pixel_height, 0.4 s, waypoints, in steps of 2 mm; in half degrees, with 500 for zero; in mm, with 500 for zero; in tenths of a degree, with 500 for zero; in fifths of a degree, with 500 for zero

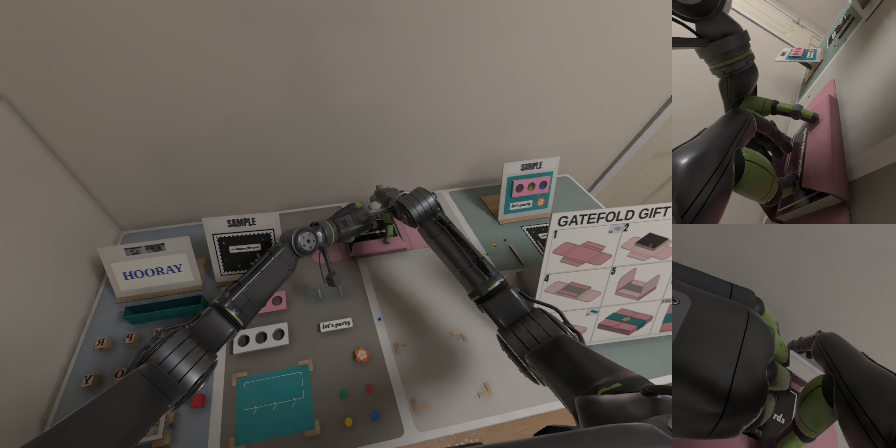R 119 585 525, -3 99 15, -18 -16 97, 96, tips 14 -25 115, 21 115 120, 4 118 119, -13 118 115, -28 112 97. L 72 586 485, 29 79 54, -82 49 -28, 24, tips 14 -28 123, 21 -67 125, 4 -67 125, -12 -68 122, -27 -69 109. Base. Head -7 49. Camera 1424, 0 76 65, 100 0 0

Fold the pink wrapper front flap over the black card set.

R377220409492500498500t498490486i500509492m500506495r500507495l499509492 L361233412499500500521t502522502i500500500m500500500r500500500 B500500500
